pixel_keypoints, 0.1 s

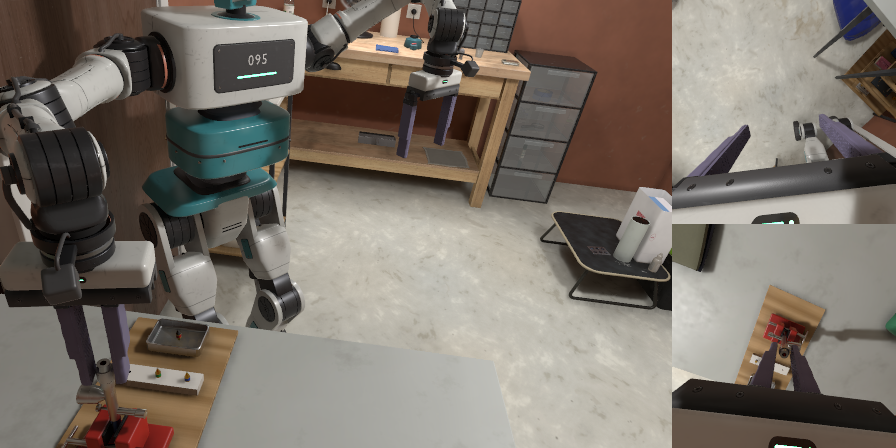R -266 168 551, -11 84 53, -98 0 -20, 25. L 196 -181 1095, -10 85 52, -72 30 -62, 128. Camera 629, 10 -85 -52

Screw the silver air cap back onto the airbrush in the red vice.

R253596500281715496260716504
